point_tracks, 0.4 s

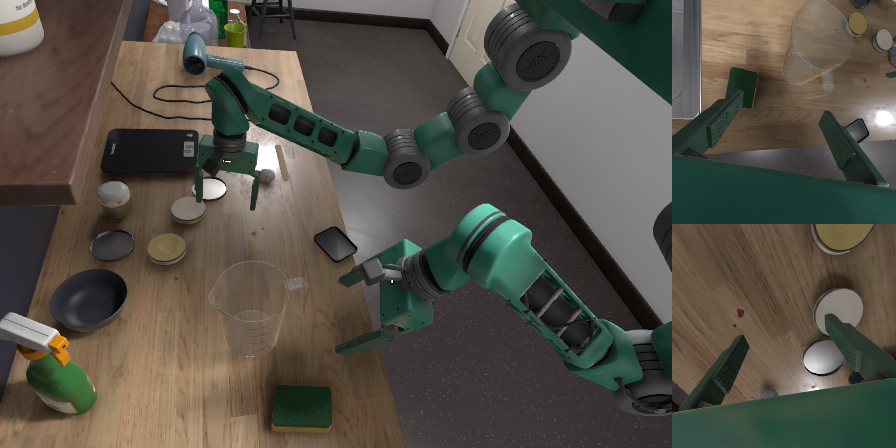R -238 -53 950, -20 76 62, -98 -14 -14, 104. L 18 134 657, -66 45 60, 5 -78 63, 104. Base. Camera 749, 16 -68 -72
0: (228.2, 151.0, 0.876)
1: (254.2, 202.7, 0.959)
2: (196.5, 194.1, 0.942)
10: (407.6, 282.7, 0.585)
11: (347.8, 276.6, 0.696)
12: (345.4, 351.2, 0.618)
base: (0.000, 0.000, 0.000)

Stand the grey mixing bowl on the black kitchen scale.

0: (228.1, 149.9, 0.877)
1: (254.1, 201.7, 0.960)
2: (196.5, 193.0, 0.943)
10: (407.0, 281.4, 0.587)
11: (347.4, 275.5, 0.698)
12: (345.1, 349.9, 0.620)
base: (0.000, -0.003, 0.000)
